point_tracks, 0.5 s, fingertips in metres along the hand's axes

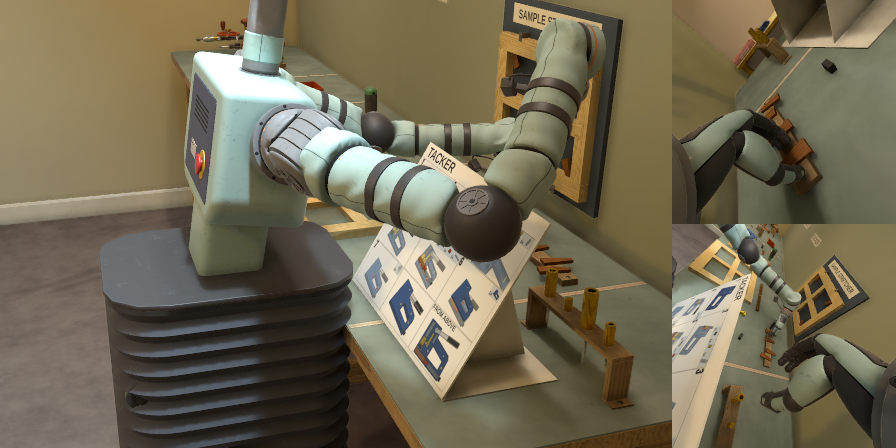R 318 -103 1244, 0 93 38, 22 -37 90, 42, tips 13 12 104, 18 66 105, 3 67 105. L 381 18 1720, 1 94 35, -27 -34 90, 33, tips 13 -17 105, 18 -62 105, 3 -63 105. Base. Camera 693, 0 -93 -37
0: (553.3, 76.1, 1.198)
1: (545.5, 161.0, 1.216)
2: (545.0, 149.1, 1.272)
3 thumb: (0.013, 0.012, 0.104)
4 index: (0.018, 0.066, 0.105)
5 middle: (0.003, 0.067, 0.105)
10: (521.4, 176.6, 1.678)
11: (511.3, 227.1, 1.744)
12: (523.3, 235.9, 1.696)
13 thumb: (0.013, -0.017, 0.105)
14 index: (0.018, -0.062, 0.105)
15 middle: (0.003, -0.063, 0.105)
base: (0.000, 0.000, 0.000)

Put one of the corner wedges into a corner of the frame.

0: (553.3, 76.1, 1.198)
1: (545.5, 161.0, 1.216)
2: (544.9, 149.1, 1.271)
3 thumb: (0.013, 0.012, 0.105)
10: (520.7, 180.0, 1.681)
11: (511.7, 230.9, 1.743)
12: (521.7, 238.4, 1.703)
13 thumb: (0.012, -0.022, 0.105)
14 index: (0.018, -0.057, 0.105)
15 middle: (0.003, -0.058, 0.105)
